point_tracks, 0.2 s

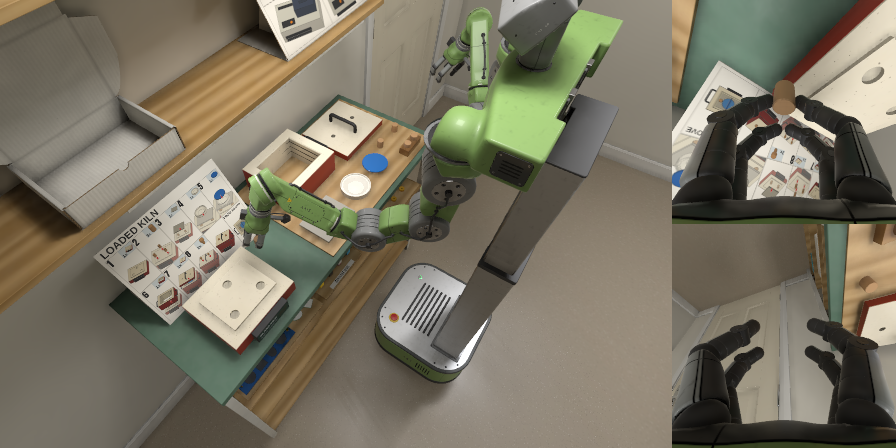R 411 -579 1487, -20 28 94, -80 50 -32, 51, tips 18 -34 147, 18 34 147, -18 34 147, -18 -34 147. L -254 45 1173, -31 55 77, 6 82 -56, 20, tips 18 18 147, 18 -18 147, -18 -9 144, -18 9 144. Base. Camera 1116, -3 -57 -82
0: (457.7, 49.9, 1.374)
1: (448.8, 68.3, 1.498)
2: (435.5, 75.4, 1.476)
3: (0.018, -0.034, 0.147)
4: (0.018, 0.034, 0.147)
5: (-0.018, 0.034, 0.147)
6: (-0.018, -0.034, 0.147)
10: (257.2, 215.2, 1.080)
11: (250.6, 243.5, 1.161)
12: (251.4, 232.3, 1.184)
13: (0.018, 0.018, 0.147)
14: (0.018, -0.018, 0.147)
15: (-0.018, -0.009, 0.144)
16: (-0.018, 0.009, 0.144)
base: (0.000, 0.000, 0.000)

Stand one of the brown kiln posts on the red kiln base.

0: (457.7, 49.9, 1.374)
1: (448.9, 68.3, 1.498)
2: (435.4, 75.4, 1.476)
10: (242.3, 227.1, 1.059)
11: (237.0, 254.2, 1.141)
12: (236.9, 246.9, 1.156)
13: (0.018, 0.014, 0.145)
14: (0.018, -0.012, 0.145)
15: (-0.018, -0.013, 0.146)
16: (-0.018, 0.013, 0.146)
